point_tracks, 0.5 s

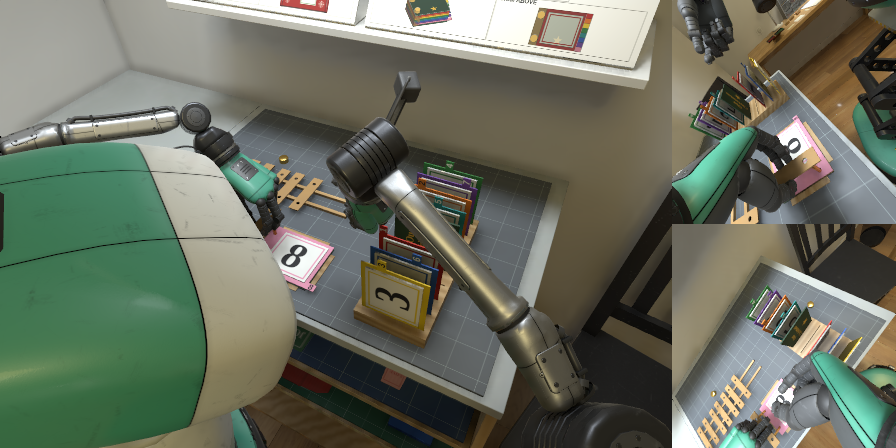R 16 -55 651, -51 -13 85, 73 45 50, 4, tips 15 33 125, 16 61 125, 6 44 74, -10 40 66, -22 39 59. L -146 0 843, 6 70 71, -86 -32 39, 20, tips 15 -30 124, 24 -64 125, 6 -64 125, -10 -43 56, -22 -42 51. Base. Camera 667, -6 -70 -71
0: (396.6, 190.9, 0.549)
1: (339.7, 181.2, 0.645)
2: (351.5, 189.3, 0.657)
3: (0.015, 0.033, 0.125)
4: (0.016, 0.061, 0.125)
5: (0.006, 0.044, 0.074)
6: (-0.010, 0.040, 0.066)
7: (-0.022, 0.039, 0.059)
10: (245.3, 173.9, 0.758)
11: (250.1, 219.9, 0.851)
12: (266.7, 226.5, 0.836)
13: (0.015, -0.030, 0.124)
14: (0.024, -0.064, 0.125)
15: (0.006, -0.064, 0.125)
16: (-0.010, -0.043, 0.056)
17: (-0.022, -0.042, 0.051)
base: (0.000, 0.000, 0.000)

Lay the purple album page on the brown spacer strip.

0: (444.2, 155.6, 0.549)
1: (377.1, 163.7, 0.644)
2: (390.0, 166.9, 0.657)
5: (0.006, 0.044, 0.075)
6: (-0.010, 0.041, 0.066)
7: (-0.021, 0.039, 0.059)
10: (245.4, 174.1, 0.759)
11: (253.3, 221.2, 0.849)
12: (263.7, 225.3, 0.839)
13: (0.016, -0.042, 0.121)
14: (0.023, -0.060, 0.124)
15: (0.006, -0.059, 0.123)
17: (-0.021, -0.041, 0.052)
